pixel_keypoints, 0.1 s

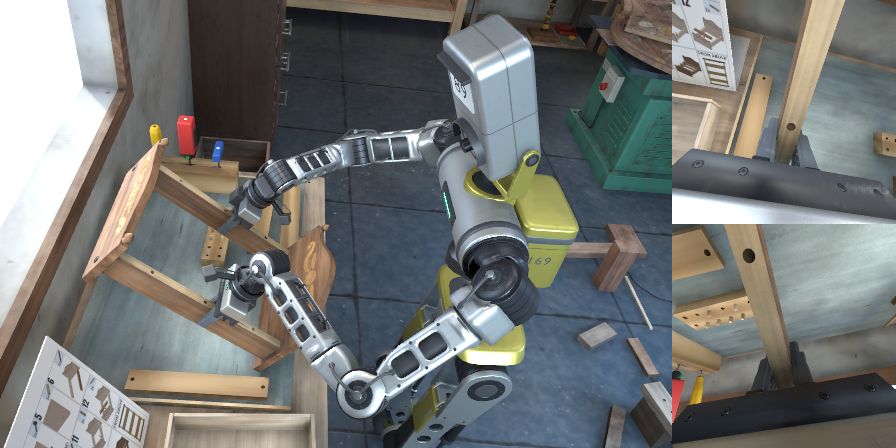R -269 4 1440, -69 53 49, 0 68 -73, 18. L -268 191 1234, -69 53 49, 1 -68 74, 18. Base. Camera 1166, 11 -74 -67

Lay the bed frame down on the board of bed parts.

R411461501386503500385512509 L395596503368637502366649513 B500500500
